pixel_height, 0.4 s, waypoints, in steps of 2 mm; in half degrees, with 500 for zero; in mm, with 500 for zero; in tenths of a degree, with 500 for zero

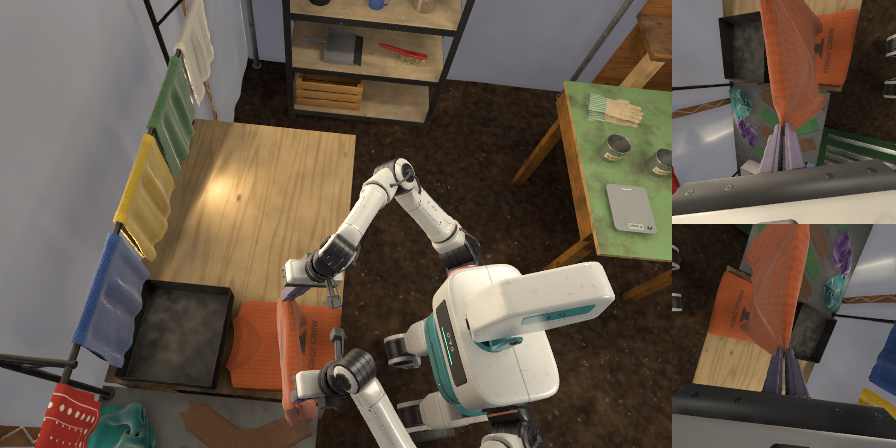R -58 1071 345, -42 91 -7, -90 -42 -14, 5. L -24 1071 111, -41 91 -8, 90 41 13, 5. Base. Camera 2304, 5 89 45, 100 -6 0

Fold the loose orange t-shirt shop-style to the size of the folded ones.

R287295617500499500499 L298396617500499501499 B500500416
